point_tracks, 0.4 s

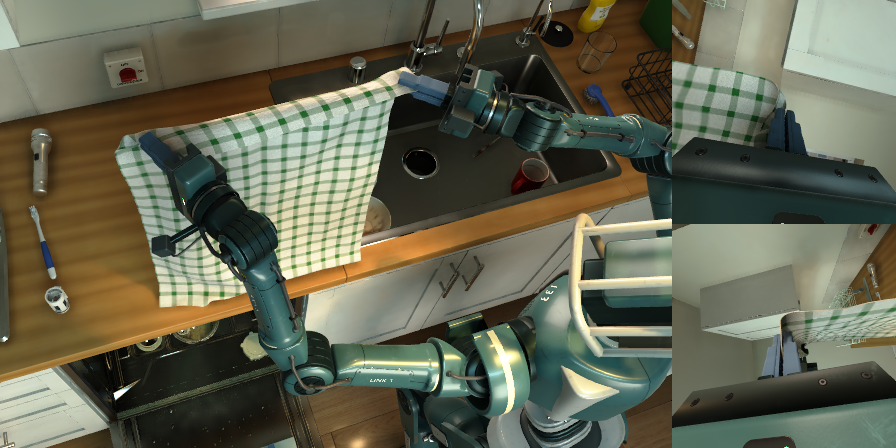R 107 -216 996, -94 -33 1, -15 45 88, 2. L -260 -111 913, -70 -63 33, 6 -51 -86, 2. Camera 2241, 9 -48 -87
0: (479.5, 107.0, 0.995)
1: (406.9, 76.5, 0.986)
2: (403.4, 85.8, 1.006)
10: (204.0, 196.7, 0.874)
11: (147.9, 138.6, 0.903)
12: (150.7, 148.3, 0.922)

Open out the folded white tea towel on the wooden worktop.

0: (479.8, 107.0, 0.995)
1: (407.0, 76.9, 0.987)
2: (403.8, 85.4, 1.005)
10: (203.9, 196.7, 0.874)
11: (147.9, 139.1, 0.904)
12: (150.4, 147.9, 0.921)
